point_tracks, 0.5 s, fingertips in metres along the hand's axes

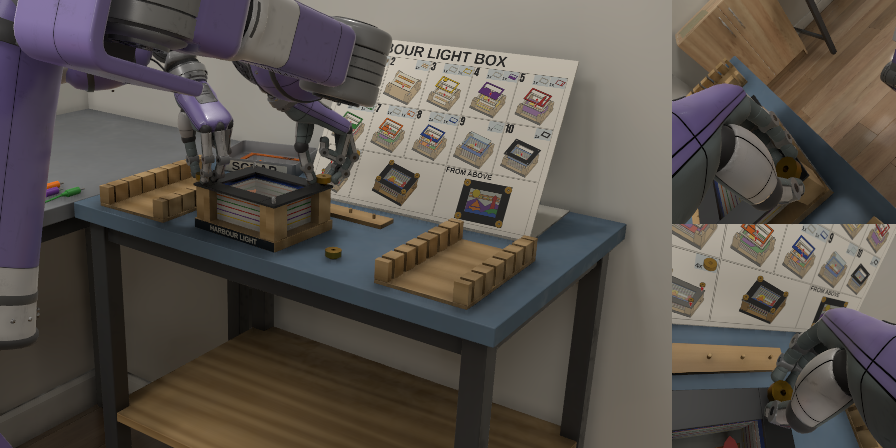R -21 -77 1442, -3 94 33, 94 -9 32, 19, tips 16 30 124, 24 64 124, 7 66 125, -10 41 57. L -208 -81 1438, -2 94 34, -65 -27 71, 20, tips 16 -29 124, 24 -63 125, 7 -65 125, -10 -42 58. Base. Camera 503, 2 -94 -34
0: (323.3, 98.3, 1.402)
1: (309.7, 174.8, 1.435)
2: (333.6, 173.0, 1.448)
3 thumb: (0.016, 0.030, 0.124)
4 index: (0.024, 0.064, 0.124)
5 middle: (0.007, 0.066, 0.125)
6 ring: (-0.010, 0.041, 0.057)
10: (199.7, 95.5, 1.397)
11: (195.1, 168.2, 1.452)
12: (209.0, 174.2, 1.424)
13 thumb: (0.016, -0.029, 0.124)
14 index: (0.024, -0.063, 0.125)
15 middle: (0.007, -0.065, 0.125)
16 ring: (-0.010, -0.042, 0.058)
base: (0.000, 0.000, 0.000)

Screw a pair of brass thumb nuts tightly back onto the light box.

0: (323.7, 98.4, 1.401)
1: (319.6, 177.7, 1.421)
2: (324.0, 170.6, 1.459)
3 thumb: (0.016, 0.029, 0.123)
4 index: (0.024, 0.065, 0.124)
10: (199.5, 95.7, 1.396)
11: (187.7, 172.0, 1.433)
12: (215.9, 170.9, 1.441)
13 thumb: (0.016, -0.027, 0.124)
14 index: (0.024, -0.068, 0.126)
15 middle: (0.007, -0.066, 0.125)
16 ring: (-0.010, -0.041, 0.061)
